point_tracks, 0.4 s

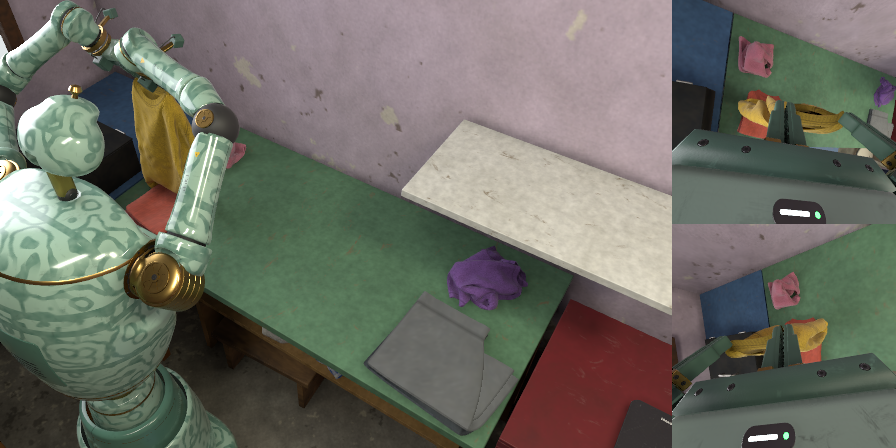R -413 -340 1519, 8 17 98, 83 53 -16, 3. L -508 -385 1565, 47 38 80, 77 26 -58, 3. Base. Camera 1296, 0 -69 -72
0: (151.2, 66.4, 1.401)
1: (165.6, 84.3, 1.521)
2: (173.0, 89.0, 1.517)
10: (101.2, 44.3, 1.470)
11: (139.9, 73.6, 1.559)
12: (134.7, 72.6, 1.572)
base: (0.000, 0.000, 0.000)

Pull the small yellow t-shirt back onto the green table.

0: (152.7, 51.7, 1.376)
1: (169.1, 66.9, 1.497)
2: (177.7, 71.5, 1.493)
10: (100.6, 30.2, 1.444)
11: (142.9, 56.6, 1.532)
12: (137.5, 55.1, 1.547)
